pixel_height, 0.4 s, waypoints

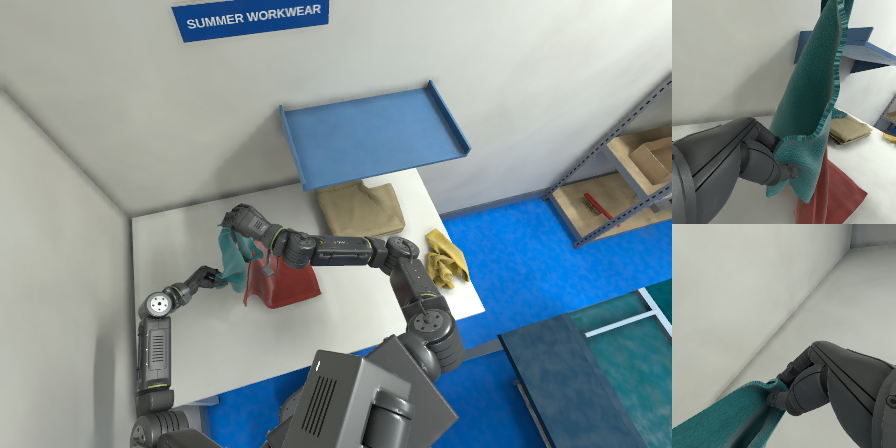R -230 790 414, -74 56 38, -50 -83 26, 1, tips 15 26 105, 18 40 105, 6 39 106, -11 38 102, -23 47 92. L -278 1014 337, 78 62 8, 10 0 -99, 0, tips 12 -31 105, 19 -43 106, 3 -41 107, -10 -38 102, -23 -40 92. Base. Camera 1214, 5 88 47, 100 -6 0

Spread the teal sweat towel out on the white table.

R227211385495509492499t500526490i497487494m498492496r500500500l500500499 L213278236500500500500t502480492i498512495m501507497r500499500l500499500 B500500500
